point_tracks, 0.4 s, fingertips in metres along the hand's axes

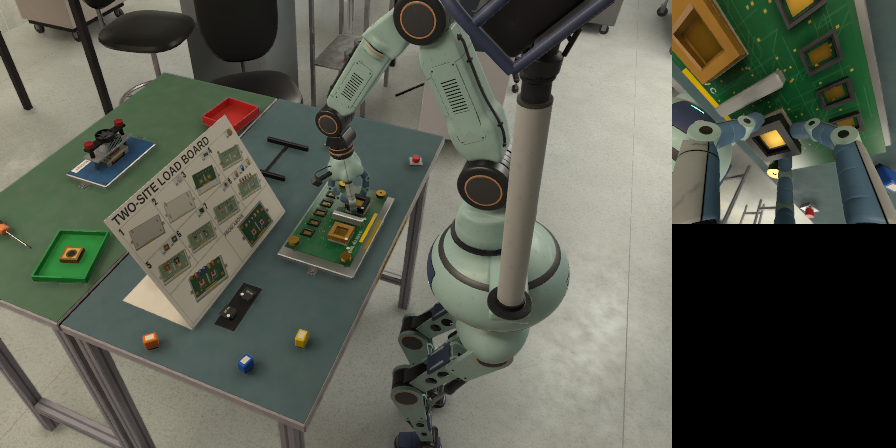R 41 -60 1432, 17 76 63, -13 -61 78, 40, tips 0 -33 145, 12 9 141, -30 19 146. Base. Camera 987, 1 -73 -68
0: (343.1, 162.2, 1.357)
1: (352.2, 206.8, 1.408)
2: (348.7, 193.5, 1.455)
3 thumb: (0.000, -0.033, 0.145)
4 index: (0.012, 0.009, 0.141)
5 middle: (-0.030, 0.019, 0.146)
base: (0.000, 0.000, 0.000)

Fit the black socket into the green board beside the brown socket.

0: (343.0, 165.3, 1.363)
1: (351.9, 207.9, 1.421)
2: (349.0, 198.0, 1.456)
3 thumb: (-0.001, -0.005, 0.132)
4 index: (0.007, 0.008, 0.139)
5 middle: (0.001, -0.015, 0.122)
